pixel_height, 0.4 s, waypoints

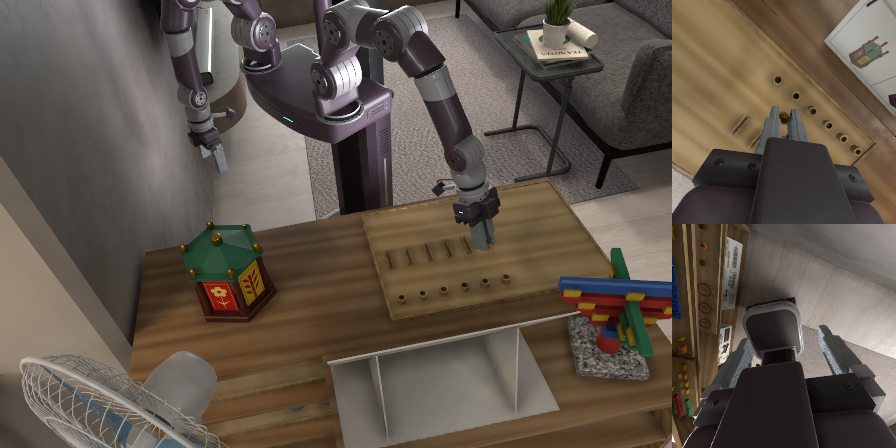R -466 924 1260, 0 100 0, -63 -1 77, 94. L 251 881 810, 23 94 -26, -76 1 -65, 15. Base. Camera 996, -7 70 71, 100 10 0

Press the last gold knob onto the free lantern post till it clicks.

R213159072 L416232141501531501485 B500500500
